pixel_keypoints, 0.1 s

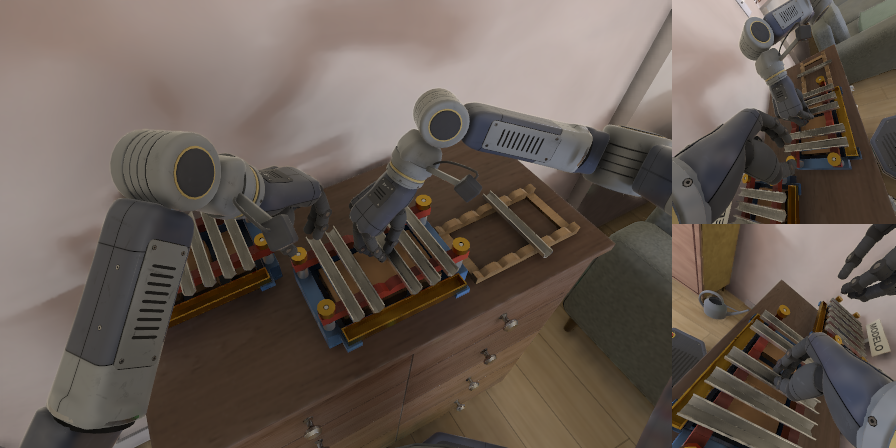R 77 44 690, 13 64 76, -88 43 -21, 0, tips 15 37 124, 24 53 126, 6 52 124, -10 43 56, -22 42 51. L -45 19 558, 7 62 78, -65 62 -44, 26, tips 15 -26 124, 24 -67 125, 7 -67 126, -10 -40 66, -21 -39 59. Base. Camera 1588, -7 -62 -78

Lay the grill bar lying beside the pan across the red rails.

R535468497550532499538543500t500497500i500504500m500504500r500500500l501499500 L451426501455535503475506499t500500500i500500500m500500500r500500500l500500500 B500500500
